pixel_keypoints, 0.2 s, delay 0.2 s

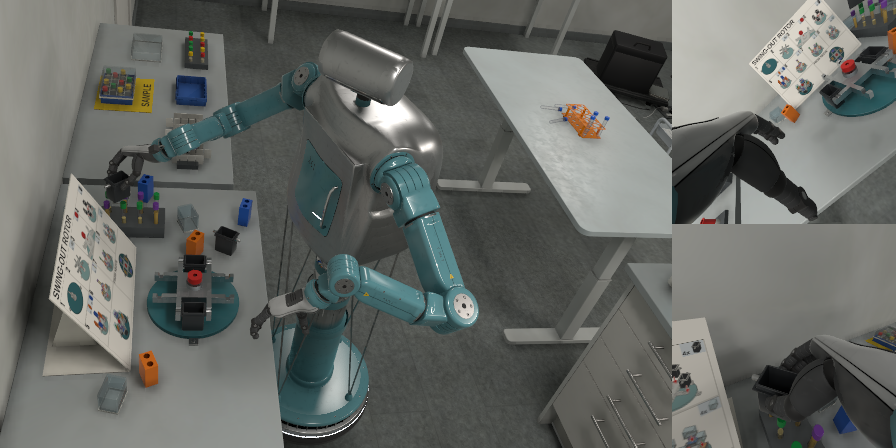R -590 -117 1747, -53 84 12, -76 -53 38, 32, tips 15 23 124, 22 70 125, 4 71 125. L -123 238 1441, -18 74 64, 97 3 23, 96, tips 15 10 124, 21 -102 125, 4 -103 125. Base. Camera 1329, 18 -75 -64

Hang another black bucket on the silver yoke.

R318411470307479470295470462t503528491i499480494m500491497 L451603500t500500500i500500500m500499500 B500500500
